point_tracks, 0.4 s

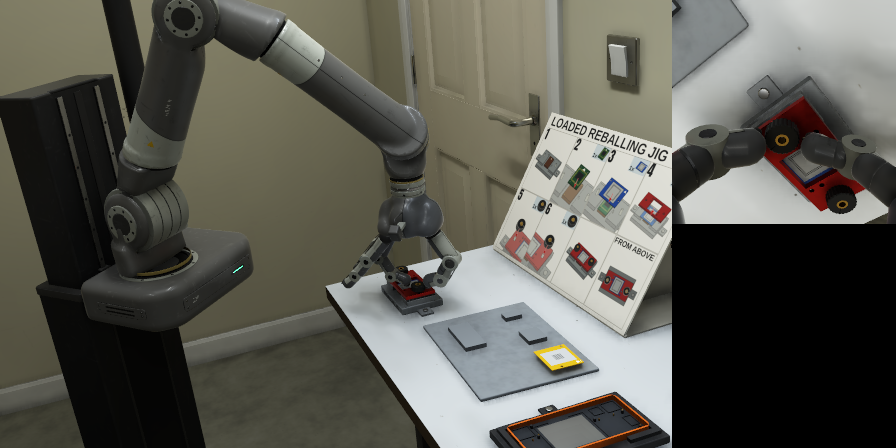R 147 108 1351, 13 93 35, -91 -4 42, 23, tips 0 -25 158, 30 122 159, 0 22 160, -30 124 157. Base. Camera 644, -13 -93 -35
0: (410.2, 221.3, 1.309)
1: (427.8, 283.8, 1.342)
2: (405.0, 282.1, 1.361)
3: (0.000, -0.025, 0.158)
4: (0.030, 0.122, 0.159)
5: (0.000, 0.022, 0.160)
6: (-0.030, 0.124, 0.157)
base: (0.000, 0.000, 0.000)

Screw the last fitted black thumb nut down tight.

0: (410.1, 221.5, 1.309)
1: (425.7, 283.8, 1.344)
2: (406.9, 282.6, 1.359)
3: (0.000, -0.020, 0.158)
4: (0.030, 0.124, 0.157)
5: (0.000, 0.017, 0.160)
